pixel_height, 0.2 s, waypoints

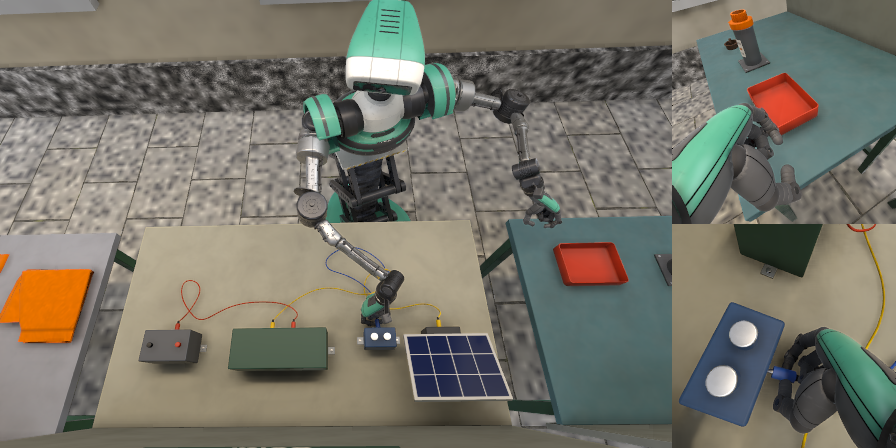R 110 1185 207, 37 86 -36, -91 41 3, 0, tips 16 38 104, 20 61 107, 7 45 62, -10 43 56, -22 42 51. L 644 1050 495, -8 88 -46, -98 1 18, 16, tips 17 -25 106, 17 -69 108, 6 -44 74, -10 -41 66, -22 -39 60. Base. Camera 1211, -3 90 44, 100 3 0

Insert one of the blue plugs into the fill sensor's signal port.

R379324027500500500499t504511495i501487493m500500501r500499500l500499500 L537227161500500500501i500499500m500500500r500500500l500500500 B500500500
